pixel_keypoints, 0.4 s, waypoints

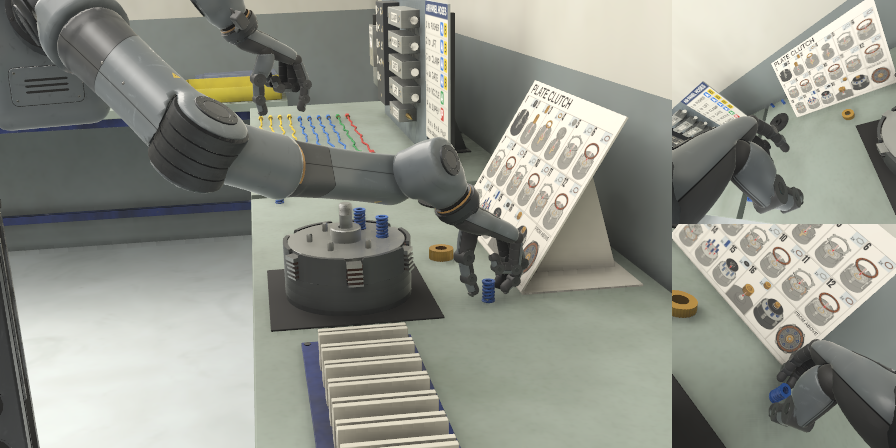R 227 89 1266, 4 96 29, 93 -14 33, 31, tips 17 23 123, 26 70 125, 6 71 124, -13 40 67. L -95 -207 1470, 4 96 29, -85 19 -49, 35, tips 17 -11 124, 27 -81 125, 6 -44 75, -13 -40 67. Base. Camera 493, -4 -96 -29

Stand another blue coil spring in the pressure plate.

R651472500638590501661584499t500505500i499495500m500495500r500500500 L442216500430324499460318501t500500500i500500500m500500500r500499499 B500500500
